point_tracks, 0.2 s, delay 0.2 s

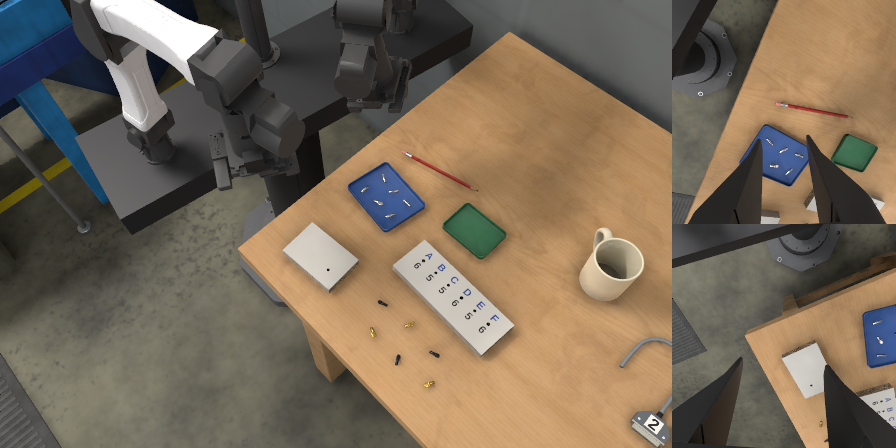R -134 -115 1014, 5 48 88, 97 -23 7, 75. L 105 -240 1104, 29 49 82, 92 9 -38, 41. Camera 1024, -6 -49 -87
0: (241.1, 107.8, 0.909)
1: (226.6, 160.6, 1.011)
2: (282.3, 147.9, 1.017)
10: (377.3, 42.8, 1.006)
11: (409.0, 91.2, 1.093)
12: (376.9, 91.1, 1.116)

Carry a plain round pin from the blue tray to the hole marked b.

0: (224.0, 125.5, 0.894)
1: (211.1, 173.9, 0.999)
2: (268.5, 167.6, 0.999)
10: (373.3, 68.7, 1.007)
11: (406.0, 118.4, 1.086)
12: (385.4, 110.0, 1.116)
